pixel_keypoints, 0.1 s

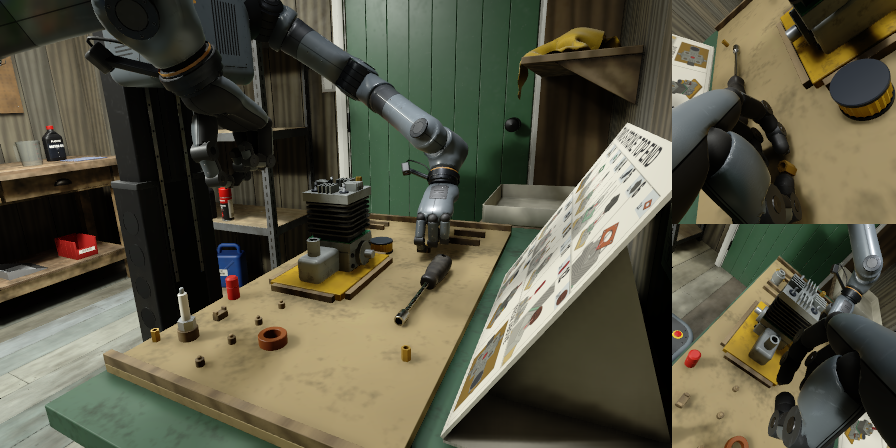R -126 -46 516, 5 96 27, 49 -26 83, 0, tips 17 34 107, 25 58 109, 6 44 75, -13 40 67. L 193 53 841, 5 96 27, 37 -27 89, 8, tips 17 -29 108, 26 -64 109, 6 -44 75, -13 -40 67. Base. Camera 301, -5 -96 -26

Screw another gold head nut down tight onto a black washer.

R388295501t500500500i500500499m500501500r500500499 L592452500593535497592539504t500500500i500500500m500500499r500500500 B500500500
